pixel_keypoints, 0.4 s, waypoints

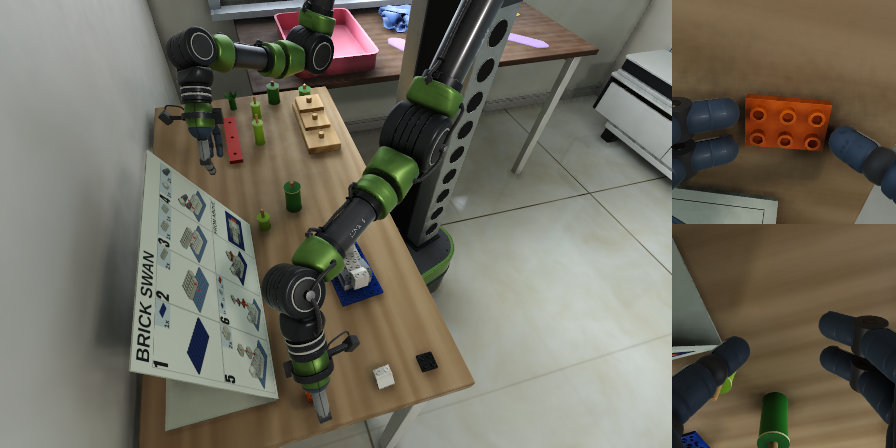R -287 -149 871, -2 64 77, -9 -76 64, 42, tips 0 -30 145, 12 29 147, -12 29 146. L -43 292 677, -2 65 76, 35 72 -60, 49, tips 0 34 130, 12 -32 131, -12 -32 131. Base. Camera 1464, 2 -65 -76

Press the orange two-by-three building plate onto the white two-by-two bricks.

R364337500376416500379391500t500500500m500500500 L473704506481764509471715502t500495499i500503499m500505499 B500500500
